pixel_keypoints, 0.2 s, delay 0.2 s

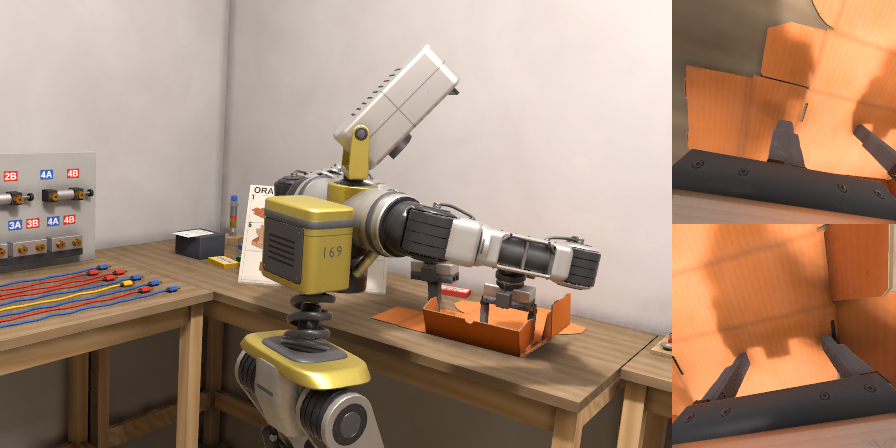R 405 259 1730, -1 97 26, 83 15 -53, 100. L 248 210 1820, 3 99 16, 84 6 -54, 0. Base. Camera 538, 7 -98 -17

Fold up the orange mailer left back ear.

R672597501642659502693678500 L590546549591613549584611548 B500500500
